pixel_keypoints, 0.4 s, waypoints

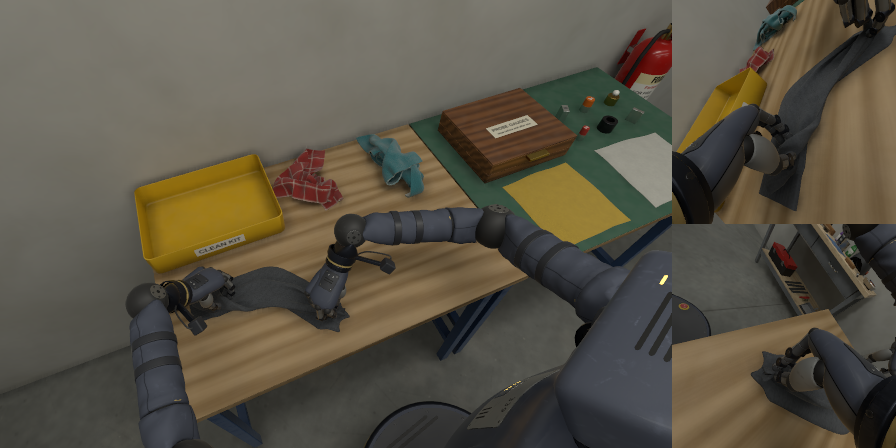R -12 209 900, 0 61 79, -54 67 -51, 0, tips 15 37 126, 24 48 125, 7 51 126, -10 43 56, -22 42 51. L -274 182 920, 6 53 84, -55 72 -42, 18, tips 15 -30 124, 24 -62 126, 6 -64 125, -10 -40 66, -22 -39 60. Base. Camera 875, -1 -59 -81

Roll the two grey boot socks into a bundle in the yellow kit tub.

R493594500t502520493i497492497m498491495r500500500l500500500 L371577504385614507392602500t500493500i500510500m500508500r500500499l501500500 B500500500
